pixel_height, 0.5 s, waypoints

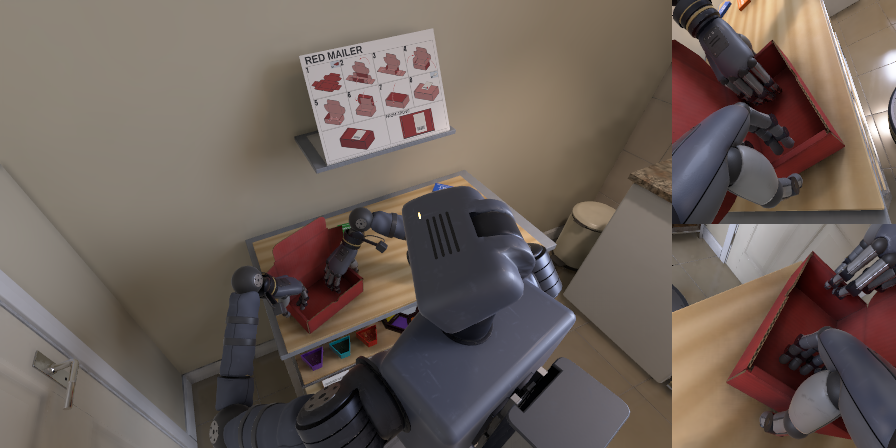R -31 907 692, 7 100 6, -75 9 -65, 60, tips 15 9 125, 21 84 126, 4 85 125, -12 85 122, -28 87 109. L -182 862 568, -5 100 -4, -75 -7 -66, 30, tips 15 -24 124, 24 -70 126, 6 -70 125, -10 -41 66, -21 -39 59. Base. Camera 940, -5 69 73, 100 7 0

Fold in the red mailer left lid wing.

R346282022502500497497t500500500i500494500m500499500l500500500 L293308077500500500566t500537499i498464499m498464500r498440557l493440546 B500500500
